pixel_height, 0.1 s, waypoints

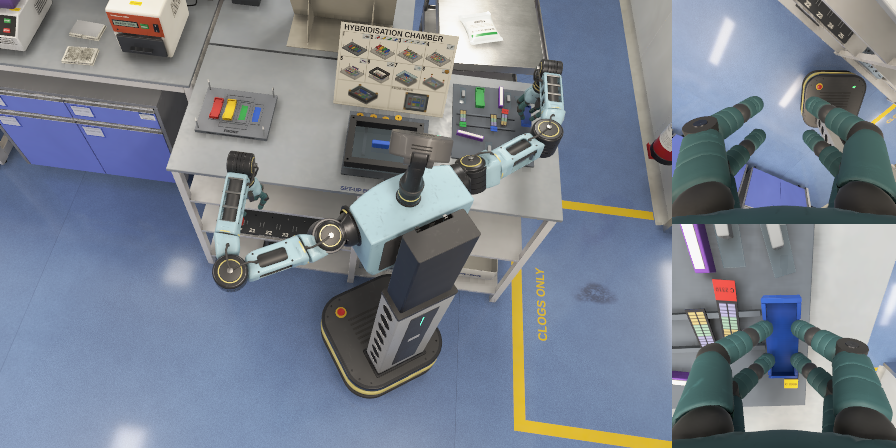R 750 1587 1350, 0 100 0, 99 0 -16, 16, tips 19 -18 131, 19 14 132, -19 14 132, -19 -17 131. L -226 1498 889, 0 100 0, 90 0 45, 38, tips 19 27 131, 19 -27 131, -19 -27 131, -19 27 131. Base. Camera 1660, 2 88 48, 100 -3 0

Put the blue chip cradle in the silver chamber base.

R498108119500500500485t500506498i500491496m500490496r500510496 L248204161500500500499t500499499i500499500m500499500r500500500 B500499500
